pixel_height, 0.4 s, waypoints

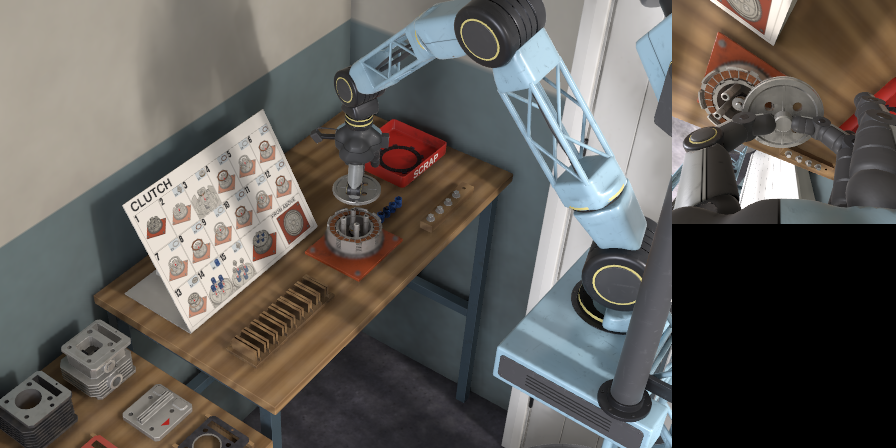R 58 1372 1747, 0 100 3, 13 -3 99, 17, tips 0 -22 157, 30 99 175, 0 18 160, -30 99 175. Base. Camera 1486, 1 65 76, 100 -1 0

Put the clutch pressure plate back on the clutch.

R355205111499551500486t500515492i500500500m500473484r500500500 B500500500
